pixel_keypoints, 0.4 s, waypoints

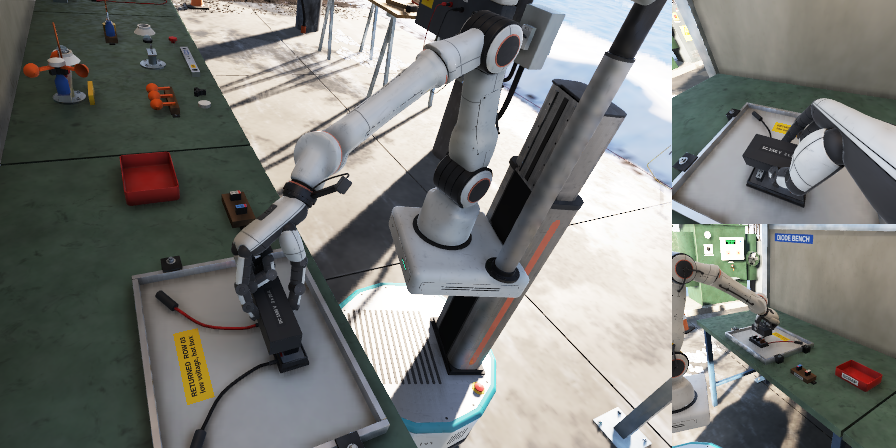R -111 145 777, 11 98 16, -90 16 -40, 30, tips 21 32 176, 20 103 178, 9 64 89, -14 60 79, -31 59 72. Camera 716, 15 -77 -62

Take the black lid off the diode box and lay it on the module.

R428522498446616494426623502t504549482i509450481m500500500r500500500l501500500
